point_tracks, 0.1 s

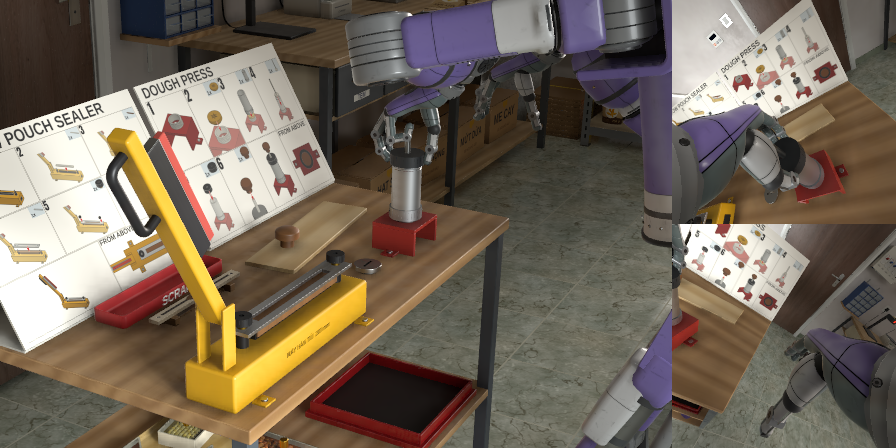R 315 -193 2058, -1 93 36, -82 -22 53, 96, tips 15 -12 123, 21 106 124, 4 106 125, -13 107 122. L 122 -117 1887, -2 93 36, 94 14 -31, 50, tips 15 -15 124, 24 -80 125, 6 -80 125, -10 -40 63. Base. Camera 737, 1 -93 -36
0: (510.9, 53.3, 2.015)
1: (535.2, 123.1, 2.027)
2: (478.4, 112.6, 2.089)
3: (0.015, -0.012, 0.123)
4: (0.021, 0.106, 0.124)
5: (0.004, 0.106, 0.125)
6: (-0.013, 0.107, 0.122)
10: (410.4, 84.0, 1.844)
11: (427.3, 156.2, 1.876)
12: (387.3, 151.1, 1.898)
13: (0.015, -0.015, 0.124)
14: (0.024, -0.080, 0.125)
15: (0.006, -0.080, 0.125)
16: (-0.010, -0.040, 0.063)
base: (0.000, 0.000, 0.000)

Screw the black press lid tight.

0: (510.9, 53.3, 2.014)
1: (535.2, 123.1, 2.027)
2: (478.3, 112.5, 2.089)
10: (409.4, 84.5, 1.843)
11: (420.9, 157.3, 1.871)
12: (393.2, 151.0, 1.902)
13: (0.018, -0.052, 0.114)
14: (0.022, -0.058, 0.121)
15: (0.006, -0.059, 0.119)
16: (-0.010, -0.040, 0.061)
